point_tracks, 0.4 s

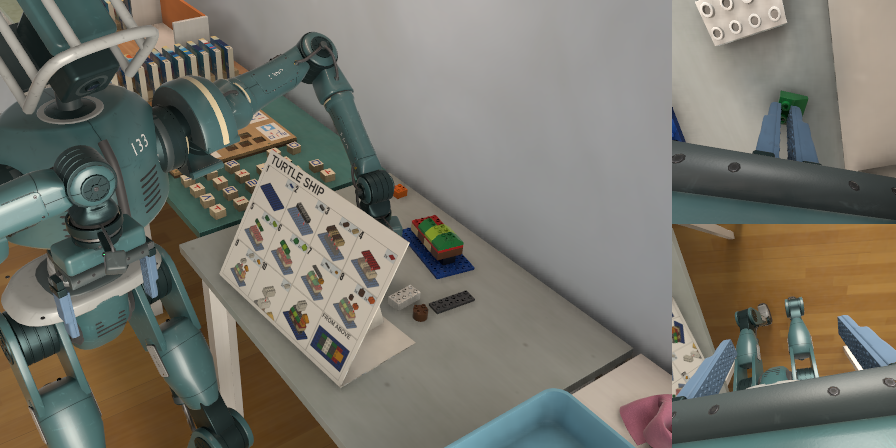R -306 113 1032, -1 82 57, -73 38 -57, 110. L 79 98 1624, 0 82 57, -98 10 -15, 9. Base. Camera 1795, 1 -82 -57
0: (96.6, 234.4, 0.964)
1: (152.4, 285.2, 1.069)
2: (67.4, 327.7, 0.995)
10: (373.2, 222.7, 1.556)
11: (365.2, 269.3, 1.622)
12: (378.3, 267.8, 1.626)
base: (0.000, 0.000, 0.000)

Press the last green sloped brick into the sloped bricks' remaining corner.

10: (374.9, 217.3, 1.553)
11: (368.9, 264.0, 1.620)
12: (377.9, 262.8, 1.623)
